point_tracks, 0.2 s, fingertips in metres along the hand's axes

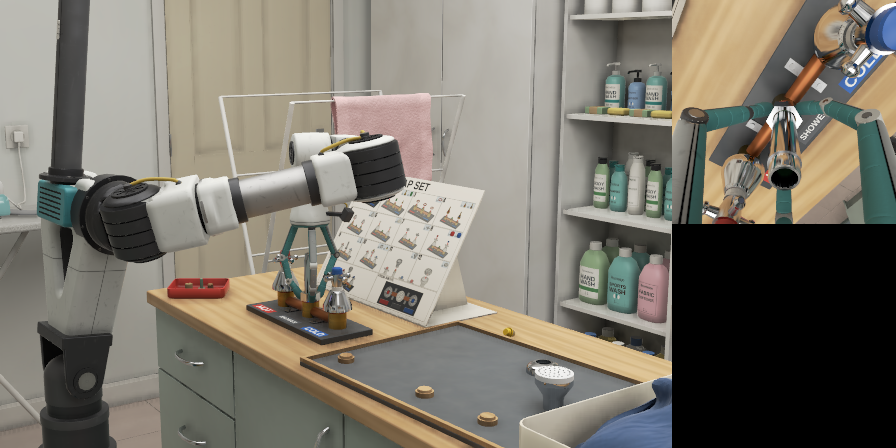R -51 143 1928, 1 98 18, -79 12 -60, 29, tips 0 -20 199, 18 11 199, -19 11 200. Base. Camera 1430, -1 -98 -18
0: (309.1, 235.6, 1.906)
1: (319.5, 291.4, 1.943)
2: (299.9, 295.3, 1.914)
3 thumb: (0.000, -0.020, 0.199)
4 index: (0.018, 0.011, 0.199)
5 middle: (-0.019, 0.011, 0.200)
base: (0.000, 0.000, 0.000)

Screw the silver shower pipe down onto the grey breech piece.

0: (308.8, 235.5, 1.906)
1: (317.9, 293.3, 1.927)
2: (301.1, 293.2, 1.929)
3 thumb: (0.000, -0.002, 0.194)
4 index: (-0.002, 0.000, 0.191)
5 middle: (0.002, -0.005, 0.192)
